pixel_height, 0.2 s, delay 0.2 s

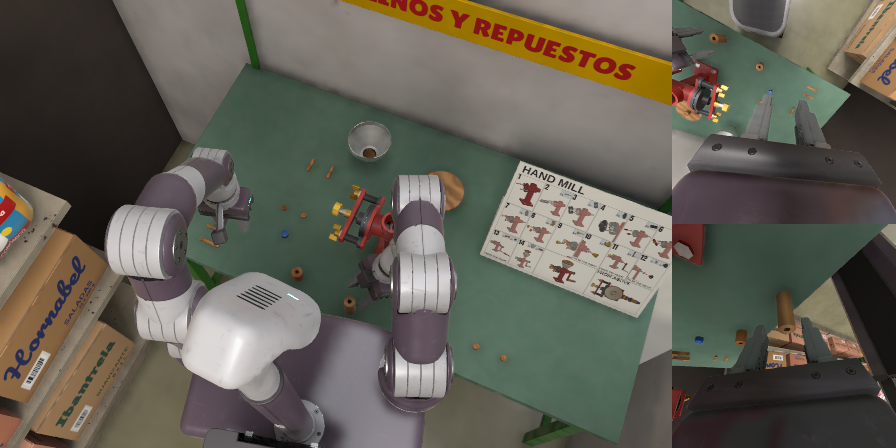R -3 1423 447, -47 87 -16, 34 1 -94, 48. L -251 1125 507, -2 100 -1, -99 -2 15, 34. Base. Camera 1515, -4 91 41, 100 4 0

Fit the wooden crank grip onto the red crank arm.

R352299069499500499500 B500500500
